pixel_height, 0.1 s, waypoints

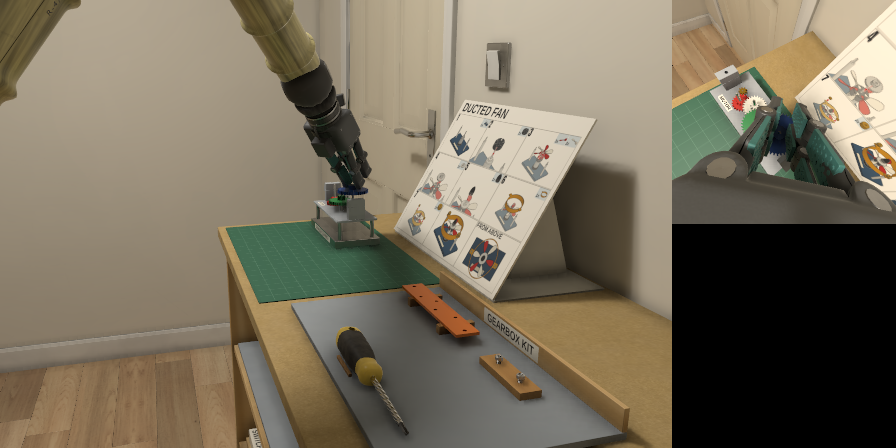R 35 227 1248, 37 78 51, 81 0 -58, 17. Base. Camera 360, 0 25 97, 100 1 0

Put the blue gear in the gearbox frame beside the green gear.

R354175127500501500493 B500500500
